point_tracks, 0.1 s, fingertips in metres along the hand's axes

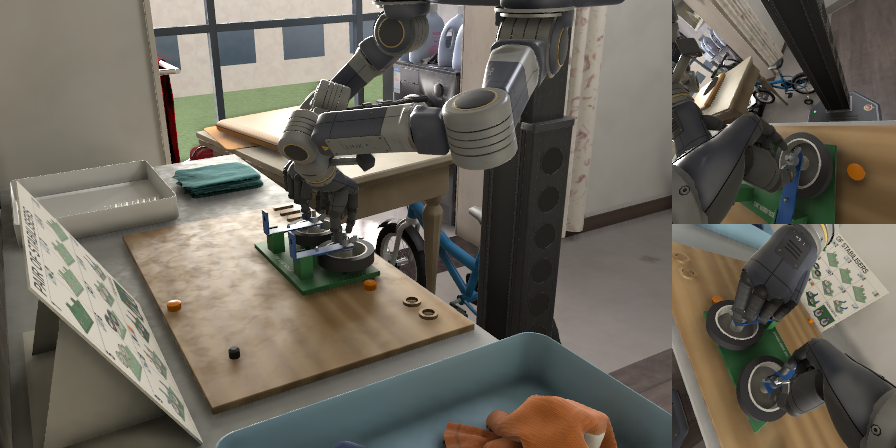R -47 -31 1325, 3 92 38, -50 34 -79, 15, tips 15 26 124, 15 67 125, 6 43 74, -10 41 66, -22 39 59. L 15 13 1210, 3 93 37, -44 34 -83, 14, tips 14 -27 124, 15 -68 125, 6 -43 74, -10 -40 66, -21 -39 59. Base. Camera 555, -3 -93 -37
0: (309.5, 152.0, 1.280)
1: (316.5, 205.5, 1.339)
2: (307.6, 211.0, 1.312)
3 thumb: (0.015, 0.026, 0.124)
4 index: (0.015, 0.067, 0.125)
5 middle: (0.006, 0.043, 0.074)
6 ring: (-0.010, 0.041, 0.066)
7 little: (-0.022, 0.039, 0.059)
10: (340.9, 168.5, 1.166)
11: (339.0, 232.9, 1.196)
12: (346.7, 226.6, 1.224)
13 thumb: (0.014, -0.027, 0.124)
14 index: (0.015, -0.068, 0.125)
15 middle: (0.006, -0.043, 0.074)
16 ring: (-0.010, -0.040, 0.066)
17 little: (-0.021, -0.039, 0.059)
base: (0.000, 0.000, 0.000)

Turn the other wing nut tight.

0: (309.2, 149.7, 1.279)
1: (313.1, 203.1, 1.340)
2: (311.0, 209.1, 1.308)
3 thumb: (0.015, 0.026, 0.125)
4 index: (0.015, 0.068, 0.125)
5 middle: (0.006, 0.044, 0.073)
7 little: (-0.021, 0.039, 0.059)
10: (340.8, 165.8, 1.163)
11: (342.8, 230.8, 1.190)
12: (343.0, 223.8, 1.223)
13 thumb: (0.015, -0.026, 0.124)
15 middle: (0.006, -0.044, 0.074)
